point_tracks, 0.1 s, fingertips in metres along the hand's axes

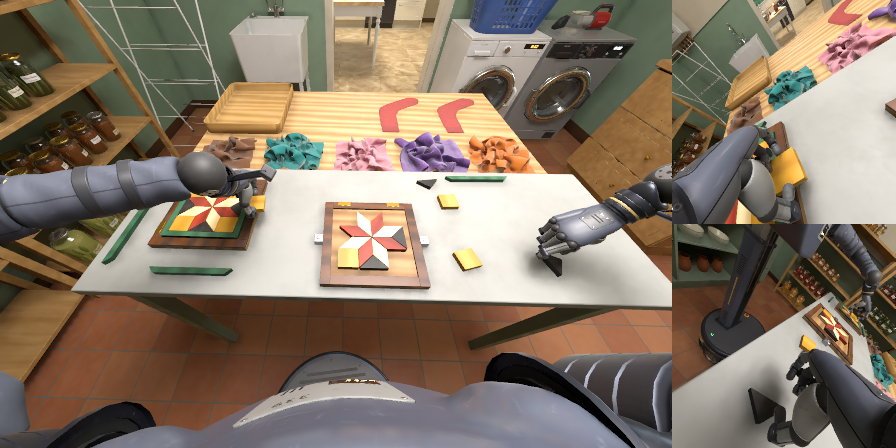R 509 75 532, -1 61 80, -97 18 -14, 24, tips 16 19 106, 16 74 108, 6 43 74, -10 41 66, -21 39 59. L -216 -54 598, 3 59 80, 12 80 -59, 28, tips 16 -18 107, 16 -76 108, 6 -44 63, -10 -42 56, -22 -41 51. Camera 503, 0 -60 -80
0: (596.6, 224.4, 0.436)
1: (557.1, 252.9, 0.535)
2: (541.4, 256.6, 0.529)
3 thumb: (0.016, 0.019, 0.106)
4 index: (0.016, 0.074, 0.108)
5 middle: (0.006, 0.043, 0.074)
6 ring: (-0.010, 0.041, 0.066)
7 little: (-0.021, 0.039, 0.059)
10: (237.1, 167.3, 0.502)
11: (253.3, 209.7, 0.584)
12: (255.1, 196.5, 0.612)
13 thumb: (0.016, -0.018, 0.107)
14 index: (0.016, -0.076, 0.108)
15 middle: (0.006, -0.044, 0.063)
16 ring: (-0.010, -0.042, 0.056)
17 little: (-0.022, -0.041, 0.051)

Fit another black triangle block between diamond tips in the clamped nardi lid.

0: (603.6, 228.6, 0.443)
1: (563.6, 255.9, 0.541)
2: (548.4, 259.9, 0.535)
3 thumb: (0.016, 0.019, 0.107)
4 index: (0.017, 0.075, 0.108)
10: (257.6, 173.5, 0.489)
11: (271.7, 213.7, 0.576)
12: (272.5, 204.3, 0.595)
13 thumb: (0.016, -0.025, 0.106)
14 index: (0.017, -0.069, 0.106)
17 little: (-0.021, -0.041, 0.051)
